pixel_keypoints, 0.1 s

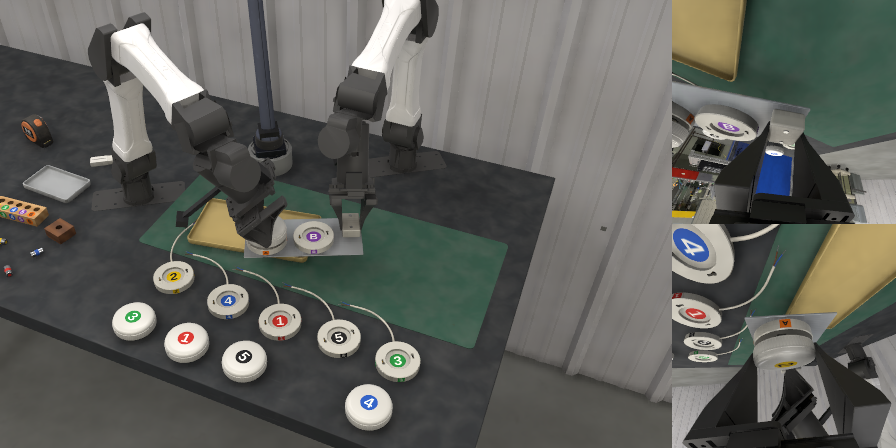R -138 10 1242, 57 49 66, -26 -66 71, 74. L 28 0 1281, 0 97 23, 100 0 3, 34. Camera 944, 0 -75 -67

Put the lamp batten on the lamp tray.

R379457502428531503420484500 L514405500525499500503499500
